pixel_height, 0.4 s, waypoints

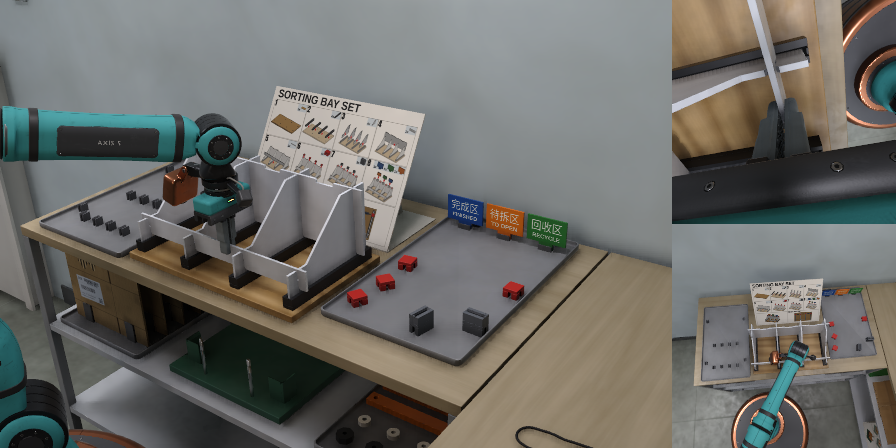R -251 744 1438, 0 100 0, -62 0 -78, 4. Base. Camera 827, -2 44 90, 100 5 0

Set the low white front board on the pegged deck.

R227248078500500500496 B500500500
